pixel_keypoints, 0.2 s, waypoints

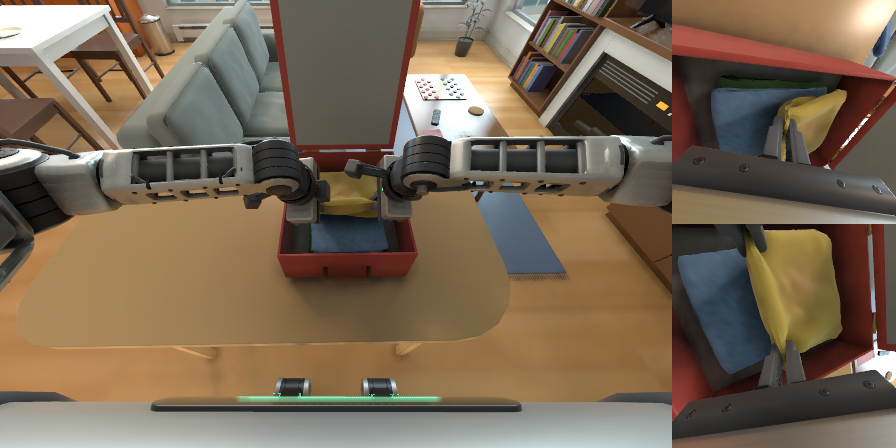R 88 -46 536, -16 17 97, 0 -98 18, 7. L -38 -41 532, 20 17 96, -1 -98 18, 7. Base. Head 0 54. Camera 514, 0 -58 -81

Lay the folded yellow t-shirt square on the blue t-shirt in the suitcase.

R561455511539486508539474507 L463459511482477507482490508 B500500500
